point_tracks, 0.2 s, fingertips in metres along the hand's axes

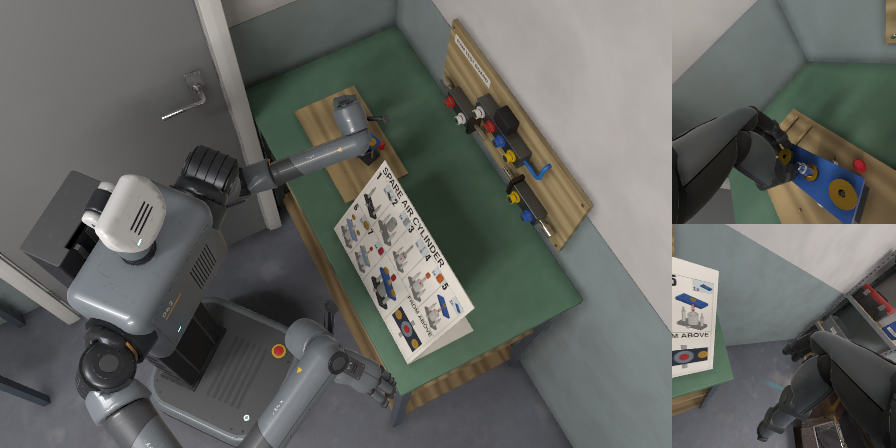R 59 320 1443, 4 40 91, 91 36 -20, 96, tips 17 -13 122, 29 106 124, 6 107 125, -18 107 121. L 43 -281 1912, 4 40 91, 17 90 -40, 23, tips 17 -27 123, 25 -66 125, 6 -67 125, -13 -40 66. Camera 1745, -4 -40 -91
0: (363.1, 363.3, 1.333)
1: (337.8, 364.7, 1.454)
2: (388.8, 387.2, 1.431)
3 thumb: (0.017, -0.013, 0.122)
4 index: (0.029, 0.106, 0.124)
5 middle: (0.006, 0.107, 0.125)
6 ring: (-0.018, 0.107, 0.121)
10: (349.4, 96.9, 1.803)
11: (351.8, 128.1, 1.904)
12: (349.1, 115.2, 1.921)
13 thumb: (0.017, -0.027, 0.123)
14 index: (0.025, -0.066, 0.125)
15 middle: (0.006, -0.067, 0.125)
16 ring: (-0.013, -0.040, 0.066)

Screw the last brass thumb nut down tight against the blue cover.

0: (362.6, 363.1, 1.333)
1: (337.4, 364.5, 1.454)
2: (388.4, 387.0, 1.431)
10: (349.4, 97.1, 1.802)
11: (351.9, 127.5, 1.904)
12: (348.7, 116.1, 1.919)
13 thumb: (0.017, -0.031, 0.122)
14 index: (0.025, -0.064, 0.124)
15 middle: (0.006, -0.065, 0.124)
16 ring: (-0.013, -0.040, 0.067)
